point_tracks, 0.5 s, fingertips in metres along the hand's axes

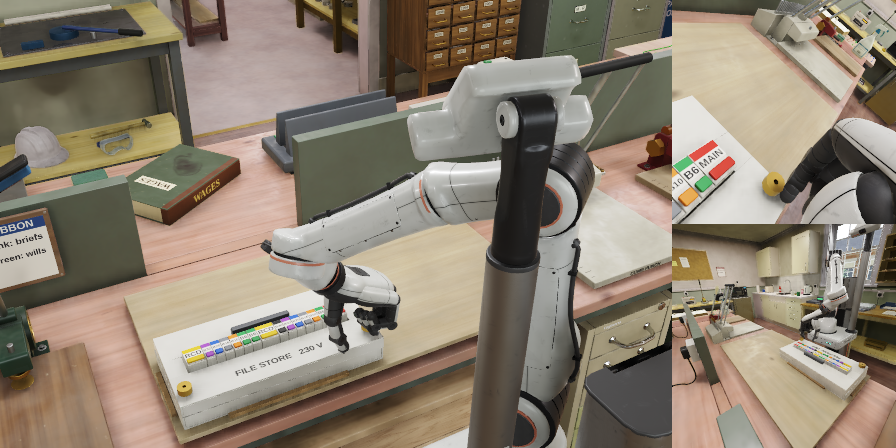R 41 206 1363, 3 84 54, 79 -35 51, 30, tips 21 32 176, 20 105 178, 9 62 106, -14 57 94, -30 56 84. Base. Camera 1009, -3 -84 -53
0: (356.2, 282.5, 1.298)
1: (346.6, 339.8, 1.350)
2: (367.3, 328.3, 1.375)
3 thumb: (0.021, 0.032, 0.176)
4 index: (0.020, 0.105, 0.178)
5 middle: (0.009, 0.062, 0.106)
6 ring: (-0.014, 0.057, 0.094)
7 little: (-0.030, 0.056, 0.084)
base: (0.000, 0.000, 0.000)

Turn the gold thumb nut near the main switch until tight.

0: (341.7, 274.7, 1.319)
1: (333.4, 331.4, 1.371)
2: (353.0, 320.8, 1.396)
4 index: (0.021, 0.098, 0.178)
5 middle: (0.009, 0.062, 0.105)
7 little: (-0.030, 0.055, 0.084)
